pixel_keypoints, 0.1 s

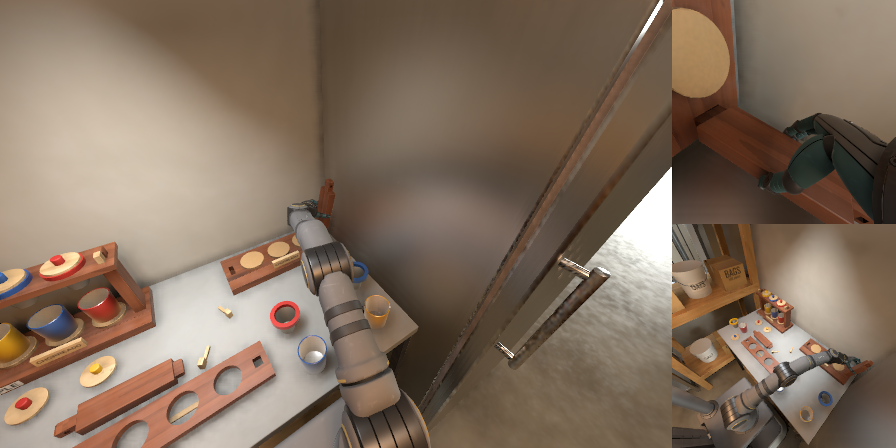R -47 -48 971, 68 14 72, -54 -57 62, 54, tips 14 9 105, 20 75 107, 5 75 105. Base. Camera 711, 0 -78 -62

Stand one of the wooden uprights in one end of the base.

R459473503489486504481474495t501533492i499488500m499478496 B500500500
